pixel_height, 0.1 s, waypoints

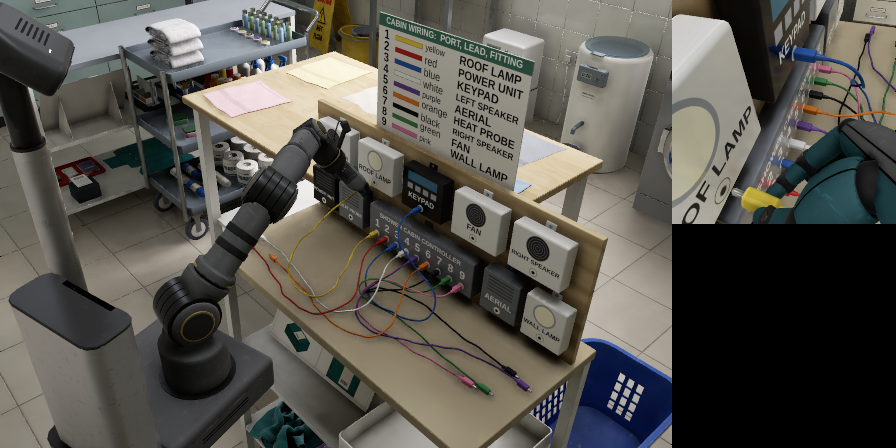R 62 845 1414, 30 70 64, 58 40 -71, 2, tips 14 28 104, 14 48 106, 6 38 53. Base. Camera 1054, 0 56 83, 100 1 0

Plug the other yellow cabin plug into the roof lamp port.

R363187209501499499498t500506498i500494498m500499501 B500499500
